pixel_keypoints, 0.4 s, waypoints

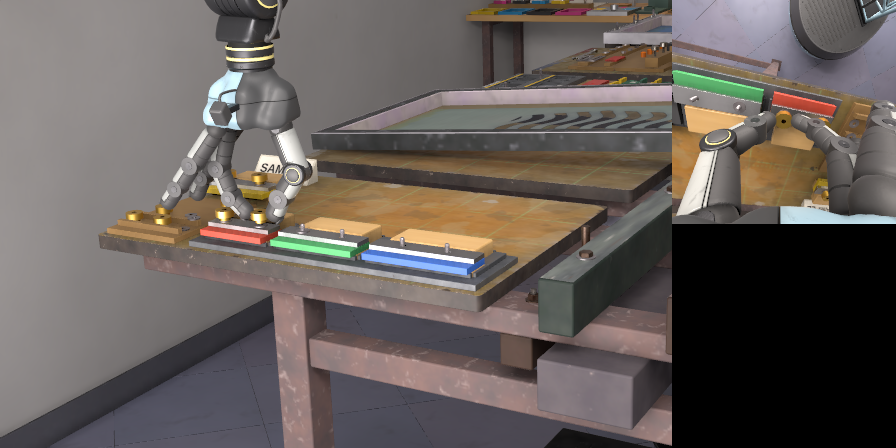R -98 -25 1432, 4 95 30, -92 -9 39, 19, tips 0 -23 176, 30 116 165, 0 20 178, -30 108 170. Base. Camera 431, -6 -96 -28

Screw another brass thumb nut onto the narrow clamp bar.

R415333500424473498420465503t500503499i500500500m500494498r500500500 B500500500
